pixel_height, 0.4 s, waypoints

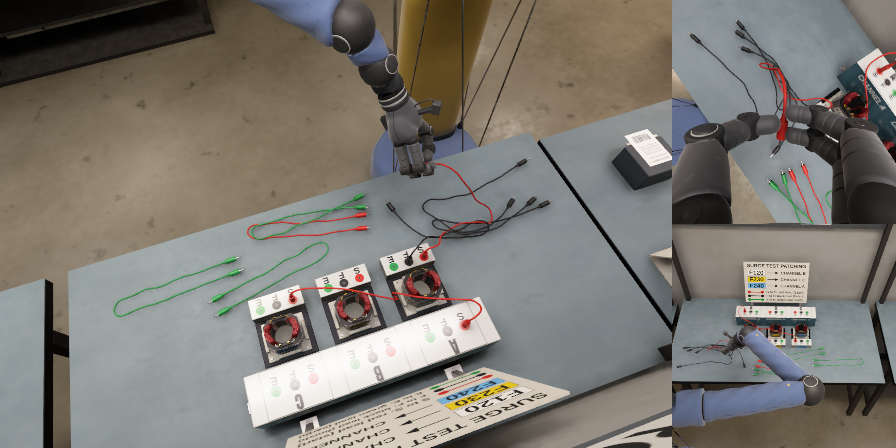R 174 789 558, 45 84 -31, -35 -16 -93, 5, tips 0 -16 159, 15 10 160, -15 12 160. Base. Camera 992, -4 89 46, 100 5 0

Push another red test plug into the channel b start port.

R439189266483513471495t500502498i500497499m500498499 B500500500
